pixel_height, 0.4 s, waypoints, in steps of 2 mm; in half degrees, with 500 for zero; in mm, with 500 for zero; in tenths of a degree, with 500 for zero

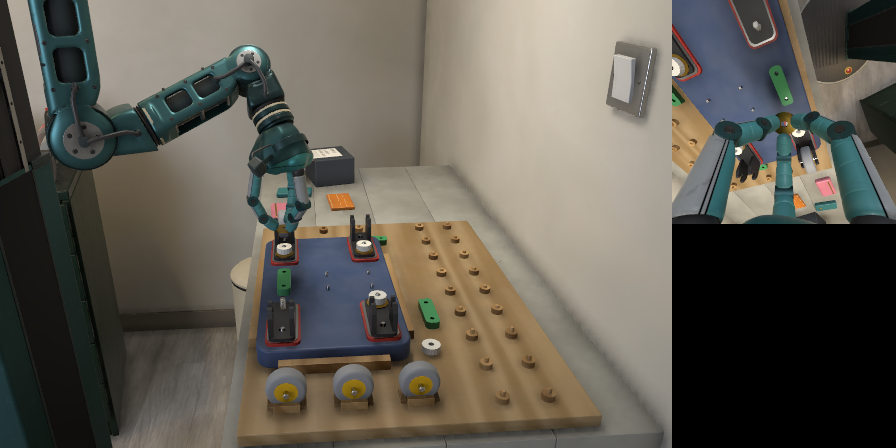R -89 370 875, 0 100 1, -68 0 73, 17, tips 0 -15 152, 16 9 152, -15 9 153. Base. Camera 1323, -1 40 92, 100 1 0

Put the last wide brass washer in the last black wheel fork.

R283259459499483500485t500505498i493496497m507496496 B500500500
